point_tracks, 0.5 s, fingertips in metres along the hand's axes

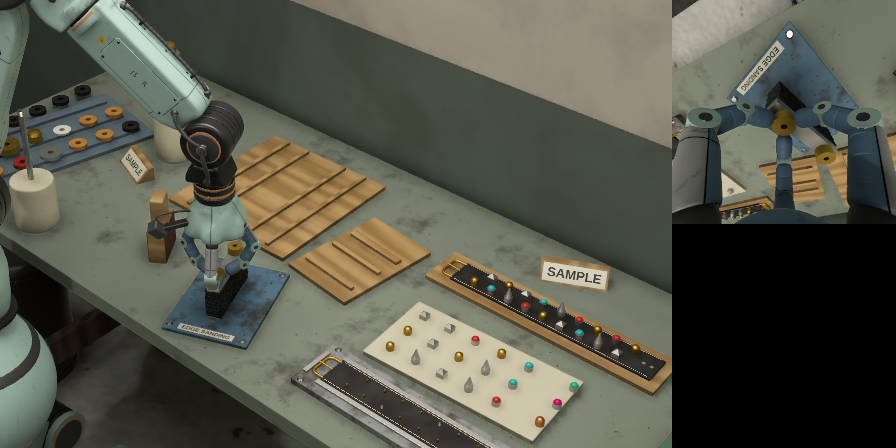R -179 80 1695, -3 81 59, 7 -58 81, 24, tips 0 -20 133, 17 10 133, -17 10 132. Base. Camera 1133, 2 -81 -58
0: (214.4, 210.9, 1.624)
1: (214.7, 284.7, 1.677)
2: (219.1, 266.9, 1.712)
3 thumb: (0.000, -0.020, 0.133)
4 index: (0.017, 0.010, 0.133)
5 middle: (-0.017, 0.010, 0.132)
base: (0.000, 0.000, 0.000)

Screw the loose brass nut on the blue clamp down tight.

0: (214.2, 210.7, 1.625)
1: (218.6, 280.3, 1.686)
2: (214.7, 271.0, 1.704)
3 thumb: (0.000, -0.014, 0.130)
4 index: (0.009, 0.005, 0.128)
5 middle: (-0.009, 0.005, 0.128)
